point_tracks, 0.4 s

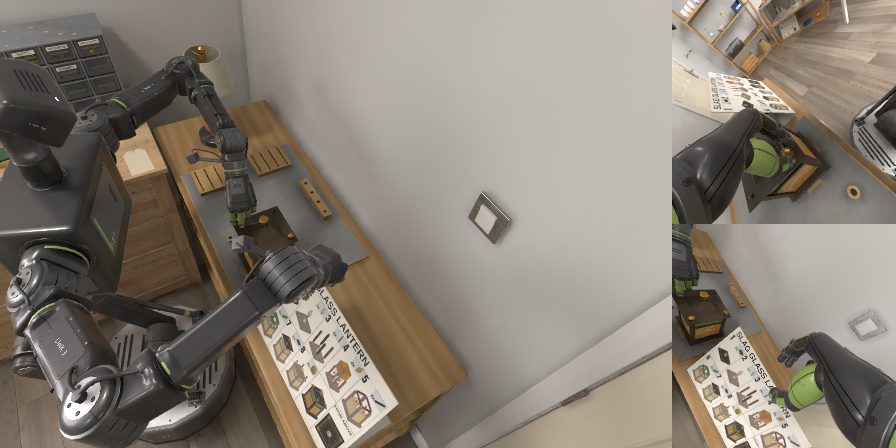R -43 116 794, -8 61 79, 51 -66 56, 41, tips 15 19 124, 24 75 126, 6 75 125, -10 41 66, -22 39 59. L -277 -13 1156, -8 61 78, -26 -77 58, 8, tips 16 -33 125, 24 -55 126, 6 -58 126, -10 -40 60, -20 -38 54. Base. Camera 1130, 8 -62 -78
0: (315.6, 247.8, 0.700)
1: (304.1, 294.4, 0.777)
2: (321.1, 271.2, 0.812)
3: (0.015, 0.019, 0.124)
4: (0.024, 0.075, 0.126)
5: (0.006, 0.075, 0.125)
6: (-0.010, 0.041, 0.066)
7: (-0.022, 0.039, 0.059)
10: (231.9, 189.6, 1.061)
11: (236.2, 214.6, 1.164)
12: (237.4, 222.3, 1.147)
13: (0.016, -0.033, 0.125)
14: (0.024, -0.055, 0.126)
15: (0.006, -0.058, 0.126)
16: (-0.010, -0.040, 0.060)
17: (-0.020, -0.038, 0.054)
base: (0.000, 0.000, 0.000)

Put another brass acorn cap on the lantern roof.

0: (315.5, 247.8, 0.700)
1: (304.0, 294.4, 0.777)
2: (321.1, 271.1, 0.812)
3: (0.014, 0.019, 0.124)
7: (-0.021, 0.039, 0.058)
10: (232.0, 190.9, 1.063)
11: (236.5, 216.8, 1.163)
12: (237.3, 222.3, 1.152)
13: (0.016, -0.046, 0.121)
14: (0.023, -0.050, 0.124)
15: (0.006, -0.051, 0.123)
16: (-0.010, -0.040, 0.061)
